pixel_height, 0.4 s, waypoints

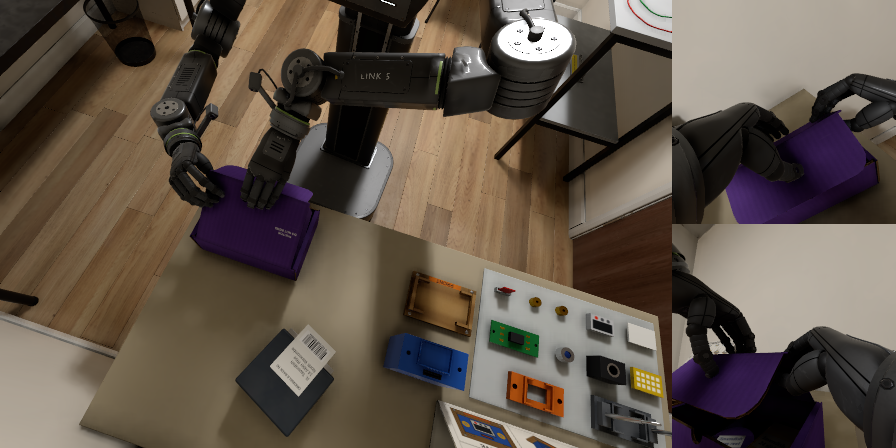R -156 521 272, 72 34 -60, -22 -72 -66, 2, tips 11 33 103, 19 47 105, 3 48 103, -10 50 102, -23 50 92. L -91 506 281, -29 95 -14, 27 22 94, 46, tips 12 -11 105, 18 -68 105, 3 -72 105, -10 -71 102, -23 -71 92. Base. Camera 653, 9 92 39, 99 -10 0

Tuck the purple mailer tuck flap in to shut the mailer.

R220191127493500502498t502519492i499490495m501491496r500498499l500499500 L255192130472500508469t501484497i500511498m500509499r500504500l500507500 B500500500
